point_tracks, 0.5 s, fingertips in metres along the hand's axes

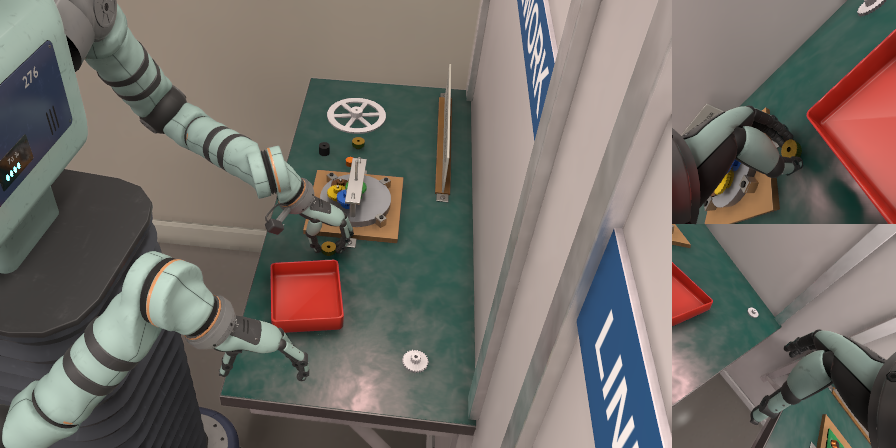R -96 189 900, 0 72 70, 100 -2 3, 81, tips 13 -10 103, 18 89 104, 3 90 105. L -14 41 1259, 0 71 70, -99 9 -10, 25, tips 13 -20 105, 20 -58 105, 5 -58 105. Base. Camera 928, 1 -72 -70
0: (254.5, 310.3, 0.817)
1: (222.9, 369.3, 0.899)
2: (300.2, 367.2, 0.902)
3 thumb: (0.013, -0.010, 0.103)
4 index: (0.018, 0.089, 0.104)
5 middle: (0.003, 0.090, 0.105)
10: (327.3, 196.5, 1.175)
11: (315.3, 246.5, 1.257)
12: (339.7, 244.2, 1.261)
13 thumb: (0.013, -0.020, 0.105)
14 index: (0.020, -0.058, 0.105)
15 middle: (0.005, -0.058, 0.105)
base: (0.000, 0.000, 0.000)

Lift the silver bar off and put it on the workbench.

0: (254.4, 310.3, 0.817)
1: (222.8, 369.3, 0.899)
2: (300.1, 367.2, 0.902)
10: (328.9, 176.0, 1.152)
11: (313.1, 228.5, 1.233)
12: (344.8, 226.0, 1.238)
13 thumb: (0.013, -0.015, 0.105)
14 index: (0.020, -0.064, 0.105)
15 middle: (0.005, -0.064, 0.105)
